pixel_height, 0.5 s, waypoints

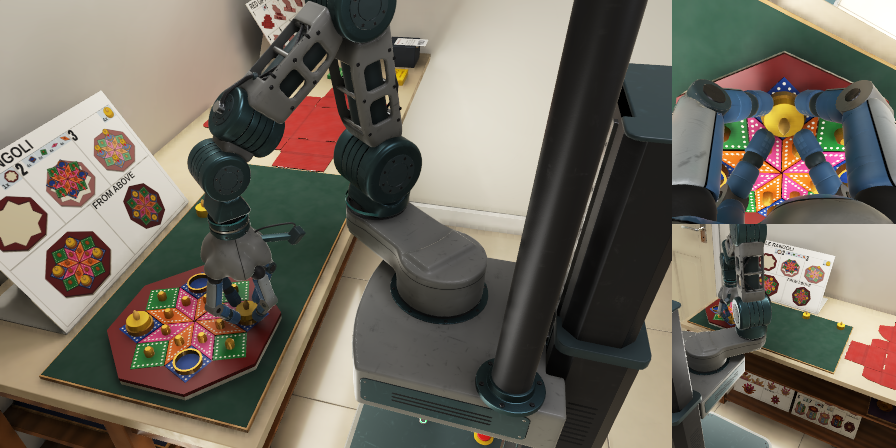R -174 614 619, 0 100 0, -61 0 -79, 34, tips 0 -26 157, 27 0 158, 0 26 157, -26 0 158. Base. Camera 665, -2 59 81, 100 4 0

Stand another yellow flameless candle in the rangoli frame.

R242281079500500500512t500494500i506500500m500506500r493500500 B500500500
